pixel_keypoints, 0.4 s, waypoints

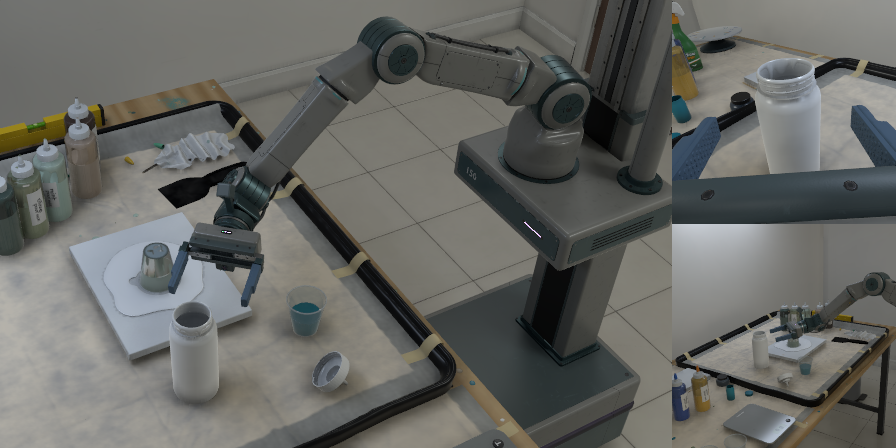R -204 108 1591, -21 74 -64, -98 -17 12, 110. Camera 2040, 5 -76 -64

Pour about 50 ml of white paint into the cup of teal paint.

R390528497408623497331602497
